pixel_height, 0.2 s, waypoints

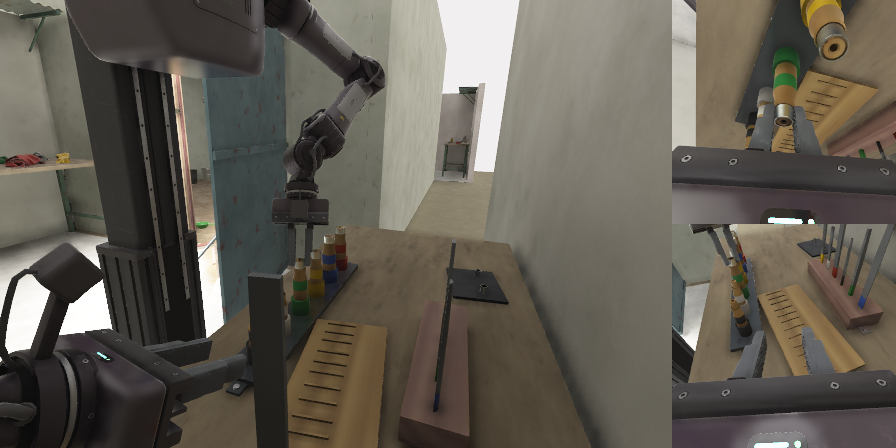R -113 218 273, 47 37 80, 86 0 -50, 38. L -67 255 614, 0 92 -40, 100 0 0, 19. Base. Camera 379, 1 28 96, 100 -2 0

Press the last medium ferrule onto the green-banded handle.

R214359161 L299260123501500500481 B500500500
